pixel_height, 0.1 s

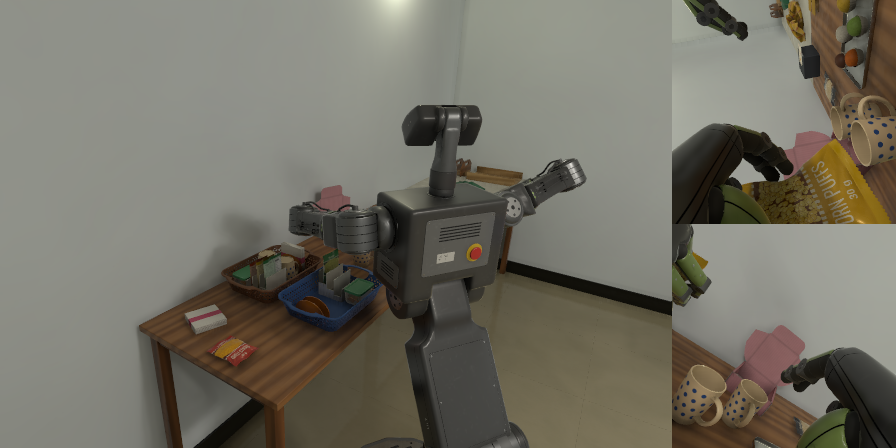R 358 597 1555, -43 82 38, -61 -57 55, 96, tips 15 -10 124, 24 103 125, 7 103 126, -10 41 66, -21 39 60. L 142 587 1487, -65 48 59, -60 14 -78, 59, tips 15 -10 124, 24 -83 125, 7 -85 126, -10 -40 65, -21 -39 59. Base. Camera 830, 1 36 93, 100 -2 0

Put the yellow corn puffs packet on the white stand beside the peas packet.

R425224233t500500500i500500500m500500500r500500499l499500499 L370227243500500500498t500499500i500500500m500500500r500500499l500500500 B479541512
